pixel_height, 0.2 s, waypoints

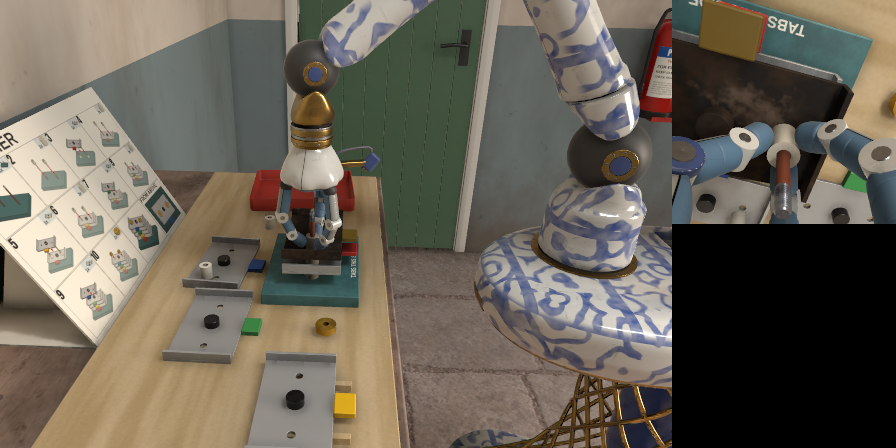R -29 382 715, 0 100 0, -29 0 -96, 16, tips 0 -16 147, 14 8 147, -14 8 147. Base. Camera 487, 1 45 89, 100 -2 0

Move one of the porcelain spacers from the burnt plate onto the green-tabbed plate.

R311233110500500500484t500505497i493496495m508495495 B500500500
